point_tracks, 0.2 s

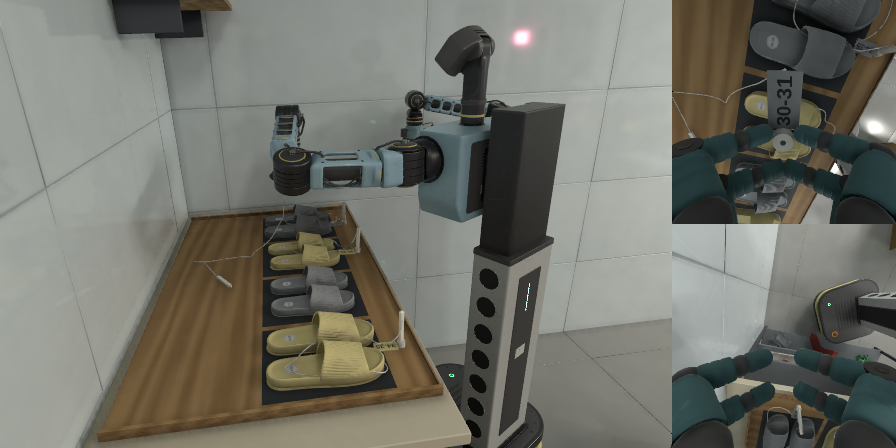R 292 -241 1682, 3 93 37, 35 33 -87, 18, tips 19 -17 109, 19 17 109, -19 16 109, -19 -16 109. L -130 -106 1370, 4 93 36, 92 -18 36, 17, tips 19 16 109, 19 -17 109, -19 -6 107, -19 6 107. Base. Camera 599, -3 -93 -37
0: (413.3, 127.2, 1.638)
1: (409.8, 158.2, 1.699)
2: (414.8, 160.3, 1.666)
3: (0.019, -0.017, 0.109)
4: (0.019, 0.017, 0.109)
5: (-0.019, 0.016, 0.109)
6: (-0.019, -0.016, 0.109)
10: (289.8, 150.1, 1.326)
11: (298.4, 187.8, 1.377)
12: (287.1, 189.6, 1.363)
13: (0.019, 0.016, 0.109)
14: (0.019, -0.017, 0.109)
15: (-0.019, -0.006, 0.107)
16: (-0.019, 0.006, 0.107)
base: (0.000, 0.000, 0.000)

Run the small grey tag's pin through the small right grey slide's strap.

0: (413.2, 127.2, 1.638)
1: (409.7, 158.2, 1.699)
2: (414.8, 160.3, 1.666)
3: (0.019, -0.017, 0.110)
5: (-0.019, 0.017, 0.109)
6: (-0.019, -0.017, 0.109)
10: (289.8, 150.1, 1.326)
11: (296.0, 188.2, 1.374)
12: (289.3, 189.2, 1.366)
13: (0.019, 0.012, 0.106)
14: (0.019, -0.010, 0.105)
15: (-0.019, -0.003, 0.105)
16: (-0.019, 0.003, 0.105)
base: (0.002, -0.002, 0.022)
